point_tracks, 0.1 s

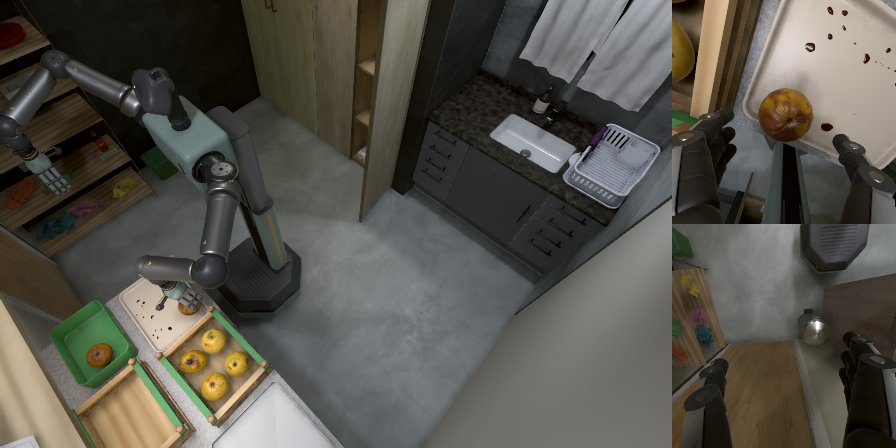R -1180 -187 1540, 0 53 85, 71 60 -37, 126, tips 0 -75 145, 23 74 147, 0 74 147, -23 74 147. L -609 297 1464, 1 53 85, -92 -33 22, 113, tips 0 67 145, 23 -64 147, 0 -64 147, -23 -64 146. Base. Camera 2427, 0 -53 -85
0: (34.7, 159.3, 1.438)
1: (47.3, 169.1, 1.567)
2: (62.1, 188.3, 1.513)
3: (0.000, -0.075, 0.145)
4: (0.023, 0.074, 0.147)
5: (0.000, 0.074, 0.147)
6: (-0.023, 0.074, 0.147)
10: (171.0, 285.5, 1.362)
11: (169.1, 291.0, 1.478)
12: (196.6, 303.5, 1.449)
13: (0.000, 0.067, 0.145)
14: (0.023, -0.064, 0.147)
15: (0.000, -0.064, 0.147)
16: (-0.023, -0.064, 0.146)
base: (0.000, 0.000, 0.000)

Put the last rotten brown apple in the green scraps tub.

0: (34.7, 159.3, 1.438)
1: (47.3, 169.1, 1.567)
2: (62.2, 188.3, 1.513)
10: (173.2, 287.9, 1.383)
11: (172.2, 293.6, 1.499)
12: (197.3, 305.0, 1.471)
13: (0.000, 0.061, 0.145)
14: (0.023, -0.060, 0.146)
15: (0.000, -0.061, 0.146)
16: (-0.023, -0.060, 0.146)
